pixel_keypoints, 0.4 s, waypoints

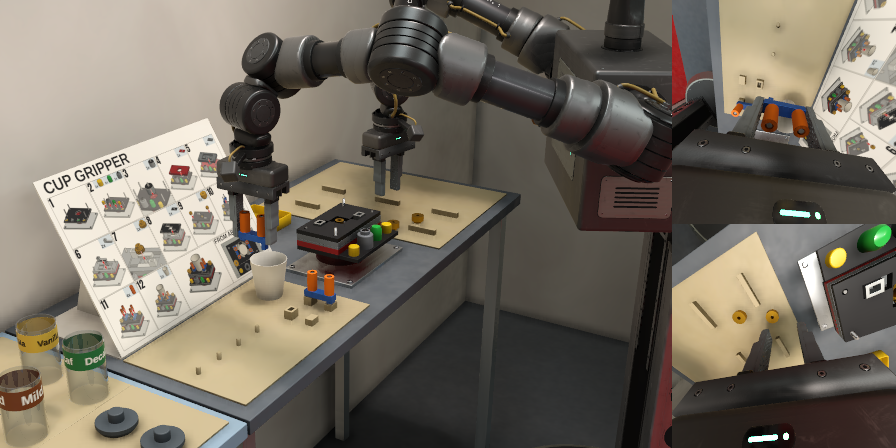R 104 -75 1833, 0 93 38, -69 27 -67, 36. L -133 14 1486, 0 93 38, -85 -20 48, 55. Base. Camera 728, 0 -92 -38

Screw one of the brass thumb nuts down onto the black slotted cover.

R558388520563465521550478518 L416407500401505499435518501
